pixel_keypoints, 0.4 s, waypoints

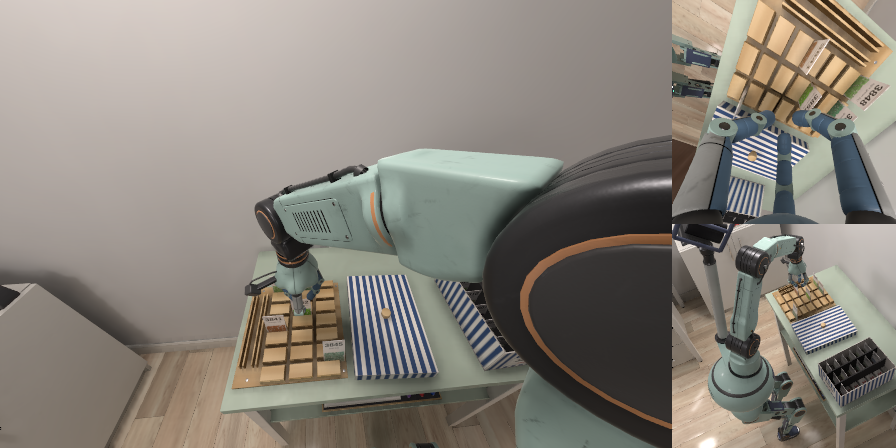R -79 178 525, 1 77 64, -8 -64 77, 24, tips 0 -20 147, 17 10 147, -17 11 146. Base. Camera 622, 0 -77 -64

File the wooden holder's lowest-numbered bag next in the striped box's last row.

R423581575434635571435615558t500500499i499500499m501500500 B500500500
